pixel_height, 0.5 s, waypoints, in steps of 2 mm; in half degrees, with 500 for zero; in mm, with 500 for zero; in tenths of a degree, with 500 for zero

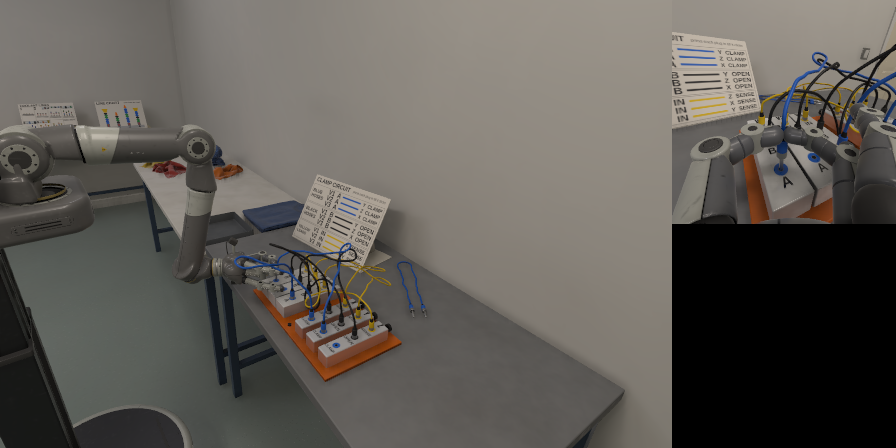R -180 646 1099, 99 3 17, 17 1 -99, 0, tips 0 -13 158, 30 95 176, 0 9 161, -30 95 176. Base. Camera 1619, 1 41 91, 100 -3 0

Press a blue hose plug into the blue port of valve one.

R273265485499499501500t500516489i500500500m500474481r500500500 B500500500
